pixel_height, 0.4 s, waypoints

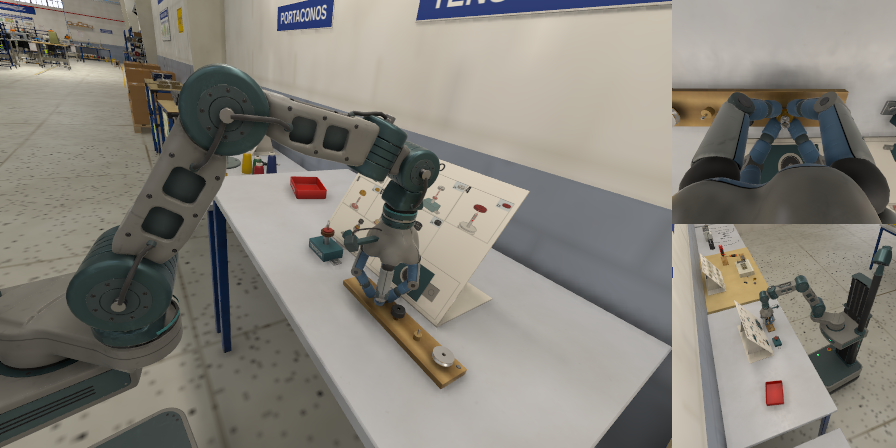R 136 383 488, 0 100 0, 23 0 97, 17, tips 0 -17 156, 19 0 156, 0 19 156, -17 0 156. Base. Camera 415, 5 44 90, 99 -12 0

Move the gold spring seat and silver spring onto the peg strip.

R380291034500500500511t500493500i506500500m500506501r493500501 B500500500
